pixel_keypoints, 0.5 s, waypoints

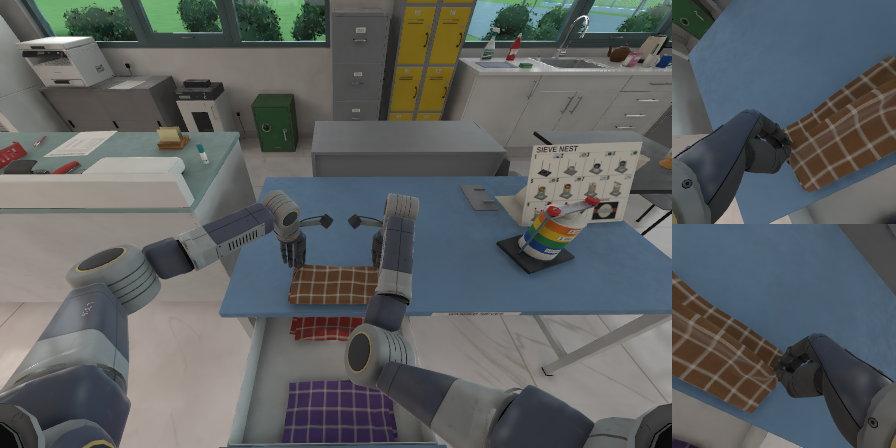R 129 122 729, 0 94 35, 0 -35 94, 0, tips 18 51 120, 25 58 126, 5 50 123, -13 49 122, -28 51 109. L -108 122 728, 0 94 35, 0 35 -94, 0, tips 17 -51 120, 21 -59 127, 5 -52 124, -13 -50 121, -28 -51 110. Base. Head 0 44. Camera 1477, 0 -72 -70

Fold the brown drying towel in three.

R542504558541559550540555550t502524485i495477489m500494497r500500500l500500500 L463503559464560551465555550t503475484i498525489m500506497r500500500l500500500 B500500500
